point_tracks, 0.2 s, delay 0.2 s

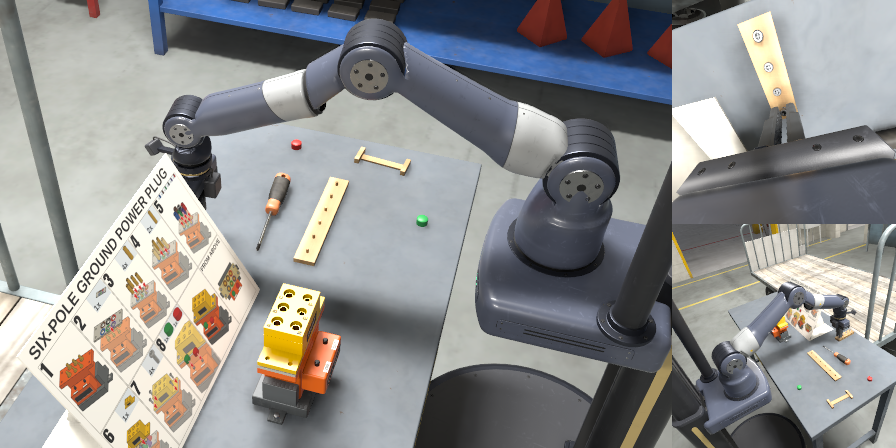R -252 -5 1525, -4 74 68, 24 -65 72, 10. Base. Camera 1893, 4 -74 -68
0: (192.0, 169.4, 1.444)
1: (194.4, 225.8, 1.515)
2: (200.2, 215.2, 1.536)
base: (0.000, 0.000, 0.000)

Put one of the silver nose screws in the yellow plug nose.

0: (192.5, 146.2, 1.407)
1: (194.7, 204.7, 1.478)
2: (200.2, 195.5, 1.497)
